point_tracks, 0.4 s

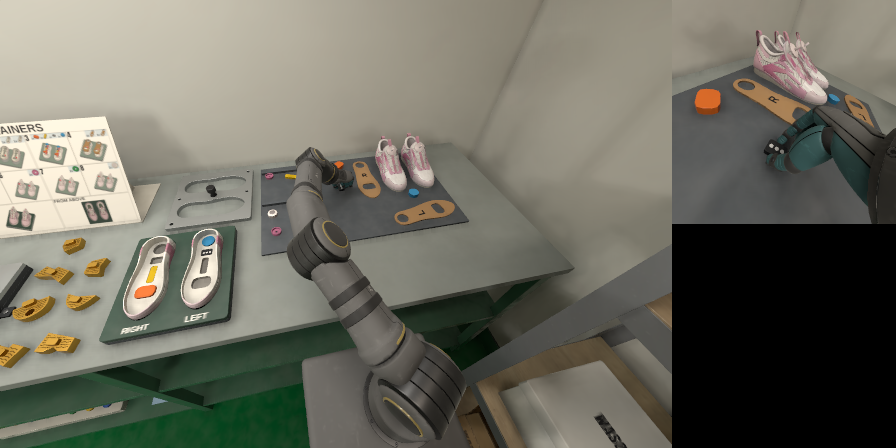R 18 -130 857, -8 32 94, 98 -14 13, 10, tips 13 24 105, 13 55 106, 5 36 63. Base. Head -12 48. Camera 1391, 0 -67 -74
0: (344.5, 166.7, 0.743)
1: (336.1, 185.8, 0.855)
2: (344.5, 184.7, 0.859)
3: (0.013, 0.024, 0.105)
4: (0.013, 0.055, 0.106)
5: (0.005, 0.036, 0.063)
base: (0.000, 0.000, 0.000)
head: (-0.209, 0.839)

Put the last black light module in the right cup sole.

0: (344.4, 167.1, 0.745)
1: (337.5, 185.9, 0.857)
2: (343.1, 185.2, 0.859)
3: (0.013, 0.031, 0.103)
4: (0.014, 0.047, 0.104)
5: (0.005, 0.036, 0.061)
